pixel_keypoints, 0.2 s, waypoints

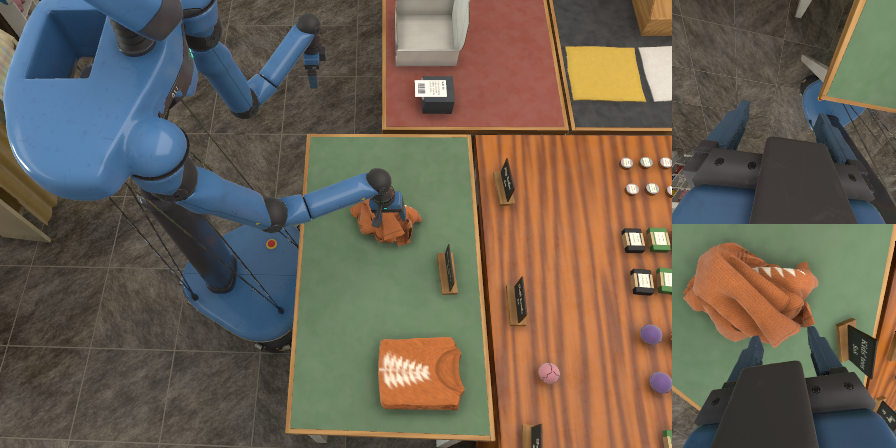R 178 -24 1750, 26 43 86, 96 -1 -28, 65. L -75 -528 1926, 5 43 90, -3 90 -43, 94. Base. Camera 1699, -5 -43 -90

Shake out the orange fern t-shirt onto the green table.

R550467504545495501568488506 L475238500 B500501500
